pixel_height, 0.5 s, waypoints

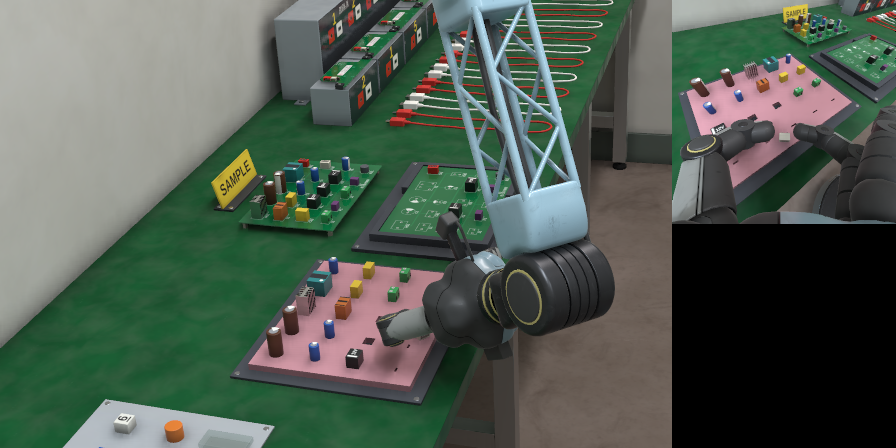R 37 703 1139, -46 51 72, 84 0 54, 22, tips 0 -24 158, 30 122 159, 0 22 160, -30 124 157. Camera 736, -4 45 89, 100 9 0

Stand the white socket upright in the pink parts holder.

R421329009501502501501t500500500i500503498m500499500r500500501
